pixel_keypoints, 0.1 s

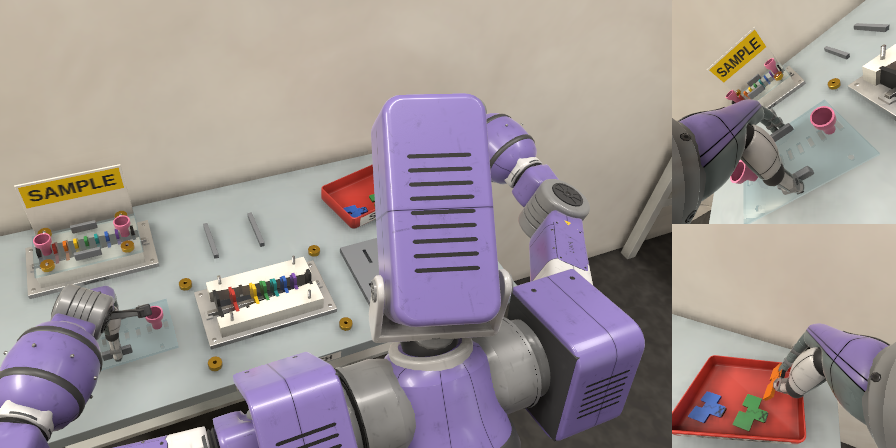R 126 -148 1396, -43 75 51, -37 -66 66, 4, tips 15 33 124, 16 59 125, 7 45 63, -10 44 56. L -396 193 1085, -4 71 70, 37 66 -65, 82, tips 15 2 124, 23 -96 125, 7 -96 125, -10 -43 56. Camera 953, 4 -71 -70

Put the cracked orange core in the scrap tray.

R579351516556417518552411515t501512496i501490497r500500500 L263596499281689504276632495t500475500i499515501m500512500r500500500
